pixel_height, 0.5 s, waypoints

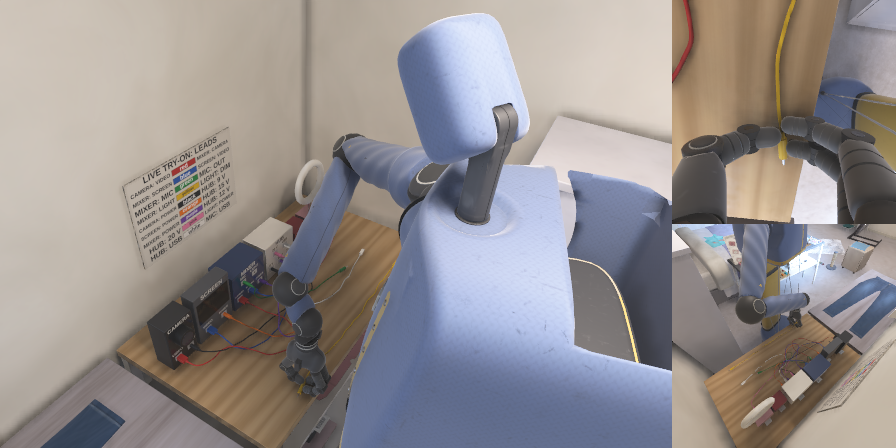R -38 1220 821, -2 100 -2, 89 1 -46, 2, tips 0 -15 158, 15 6 159, -15 14 160. Base. Camera 1234, 3 61 79, 100 -4 0

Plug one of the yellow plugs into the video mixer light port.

R304381026500500500498t500501500i500498499m500498500
